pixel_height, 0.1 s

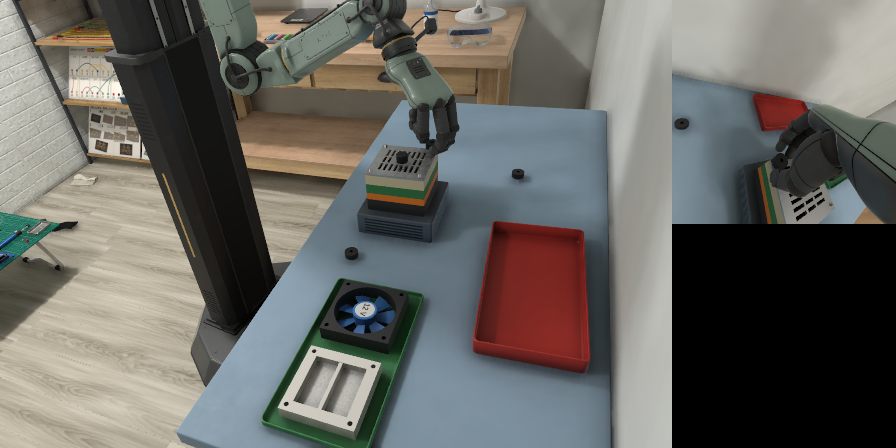R 129 468 868, 0 100 0, 44 0 -90, 29, tips 20 32 149, 31 80 150, 8 80 149, -14 48 79. Camera 623, -7 60 80, 99 12 0

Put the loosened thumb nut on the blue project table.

R431139155500536500499t499501500i500499500m500499500r500500500
